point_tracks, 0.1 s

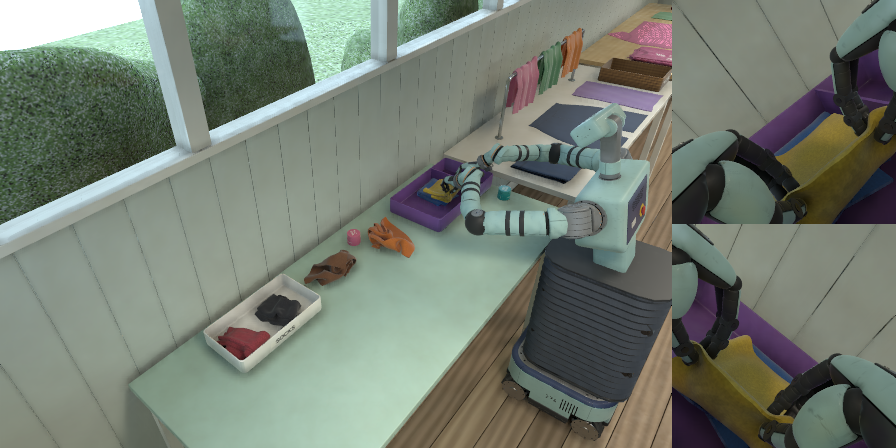R 559 -187 2204, -23 84 49, -82 -44 36, 5, tips 15 32 104, 18 49 105, 3 50 105. L 496 -142 2150, 11 60 80, 69 53 -49, 6, tips 14 -33 103, 17 -50 104, 4 -53 105. Base. Camera 1267, -5 -80 -59
0: (470.3, 156.6, 2.145)
1: (463.0, 182.1, 2.199)
2: (458.0, 179.9, 2.208)
3: (0.015, 0.032, 0.104)
4: (0.018, 0.049, 0.105)
5: (0.003, 0.050, 0.105)
10: (451.3, 171.6, 2.055)
11: (451.5, 191.8, 2.144)
12: (446.7, 188.8, 2.157)
13: (0.014, -0.033, 0.103)
14: (0.017, -0.050, 0.104)
15: (0.004, -0.053, 0.105)
base: (0.000, 0.000, 0.000)

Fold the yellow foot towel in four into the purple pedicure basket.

0: (470.4, 158.2, 2.148)
1: (463.6, 183.8, 2.202)
2: (459.5, 182.1, 2.209)
3: (0.015, 0.050, 0.097)
4: (0.017, 0.038, 0.101)
5: (0.003, 0.045, 0.103)
10: (451.8, 173.1, 2.058)
11: (452.1, 193.3, 2.146)
12: (448.3, 191.1, 2.156)
13: (0.015, -0.046, 0.098)
14: (0.017, -0.041, 0.101)
15: (0.004, -0.047, 0.102)
